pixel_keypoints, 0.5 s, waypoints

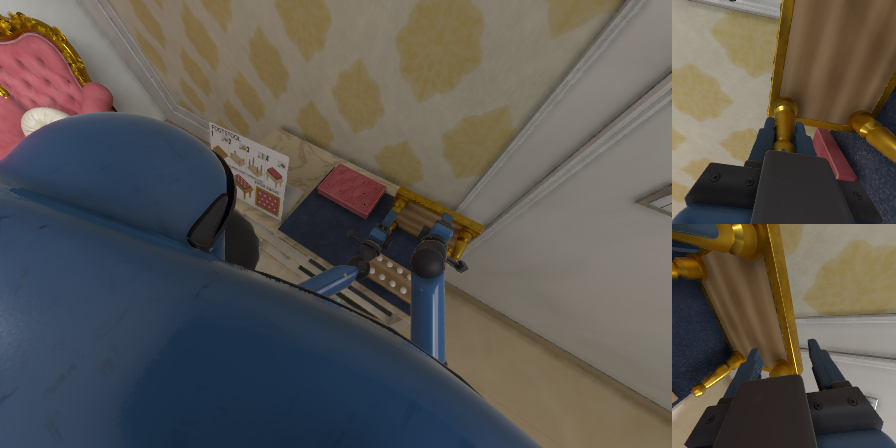R 329 6 704, 50 -39 77, 28 -77 -57, 66. L 196 -25 788, 57 -73 38, 1 47 88, 28. Base. Camera 879, -1 -49 -87

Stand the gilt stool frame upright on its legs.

R611471465597496473611460529 L537527501554490485556486516 B500500500
